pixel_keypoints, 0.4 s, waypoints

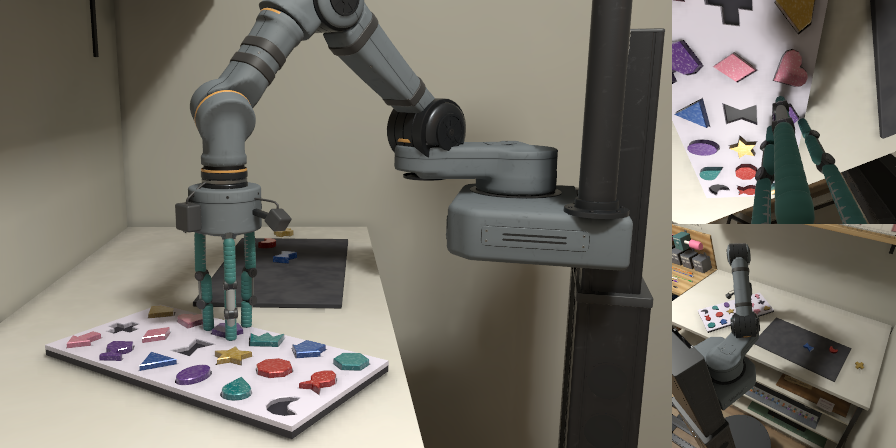R -154 141 1011, 0 98 20, -25 -19 95, 47. Base. Camera 1197, 0 -98 -20

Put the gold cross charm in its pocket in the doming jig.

R392496510397629506392606512
